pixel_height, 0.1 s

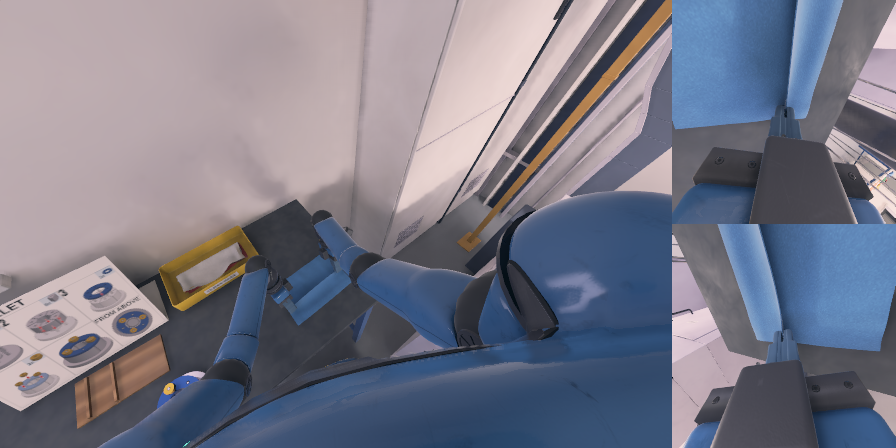R 6 881 418, 25 89 -39, -58 46 67, 2. L -159 881 263, 36 89 -28, 58 -45 -68, 2. Base. Camera 906, 0 81 58, 100 0 0

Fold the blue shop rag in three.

R336266024500500500499 L290306025500500500498 B500500500
